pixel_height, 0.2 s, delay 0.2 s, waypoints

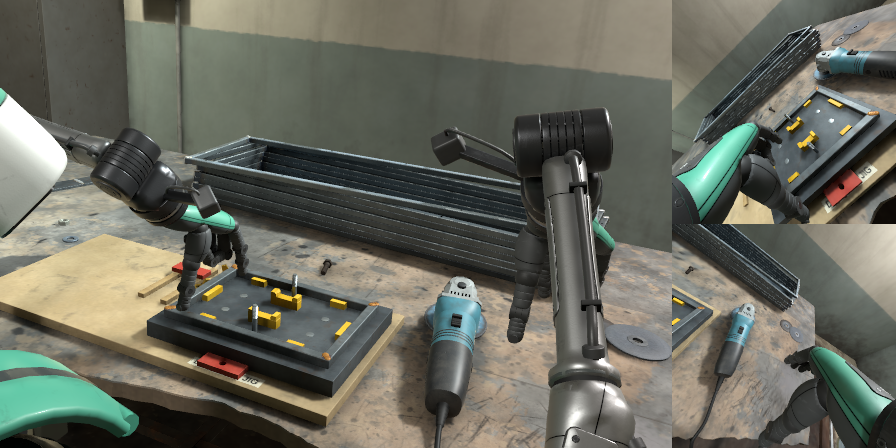R 226 297 582, -1 100 1, 56 0 83, 96, tips 15 -12 123, 21 106 124, 4 106 125, -13 107 122, -28 104 102. L -136 383 768, 5 100 8, -56 10 -82, 68, tips 15 11 123, 15 -100 125, 6 -44 74, -10 -40 66, -21 -39 60. Base. Camera 500, 2 35 94, 100 -7 0

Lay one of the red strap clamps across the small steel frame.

R533308203t500500500 L216286117498549503483t500485501i500512501m500500500r500500500l500501500 B500499500
